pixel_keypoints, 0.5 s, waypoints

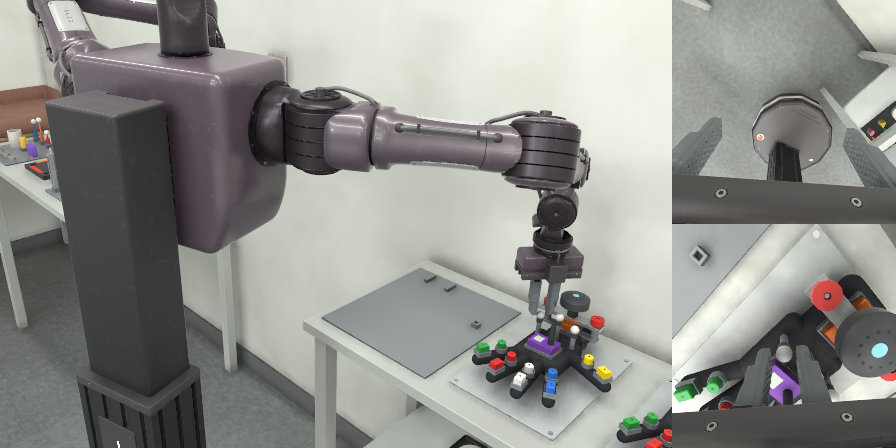R 393 159 1227, -1 91 41, 100 -3 8, 22. L -291 -198 1490, -1 91 41, 99 6 -11, 110. Base. Camera 747, 1 -91 -41

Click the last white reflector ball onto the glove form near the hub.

R730481466698570466740569469 L371295500402373500348370500 B500500500
